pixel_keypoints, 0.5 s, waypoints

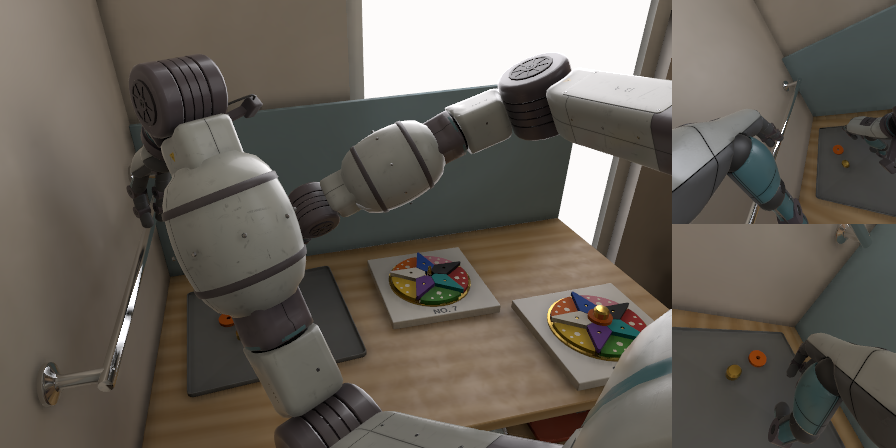R -143 147 1081, 4 86 51, -86 -23 46, 28, tips 24 24 133, 24 92 135, 9 54 93. L -236 5 744, 5 87 50, 74 30 -60, 119, tips 21 14 152, 30 -130 154, 6 -130 154. Base. Camera 723, -5 -86 -50

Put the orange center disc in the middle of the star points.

R385555498405625503380621491t500499501i500500500m500500499 L326391499371524499320482499t500500500i500500500m500500500 B500500500
